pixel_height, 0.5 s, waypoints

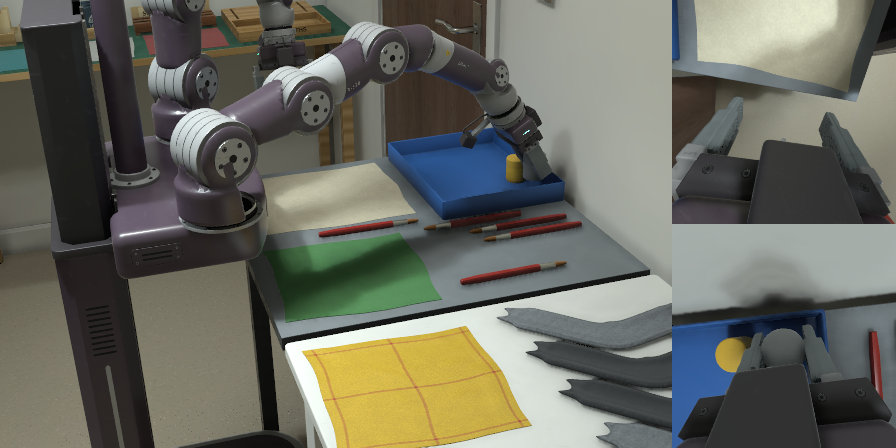R 354 707 1691, 47 87 17, 33 0 -94, 44. L -130 622 1882, 7 97 -25, -96 0 -26, 94. Base. Camera 766, -2 43 90, 100 5 0

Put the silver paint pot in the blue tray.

R535177033500500499486 L287102144 B500500500
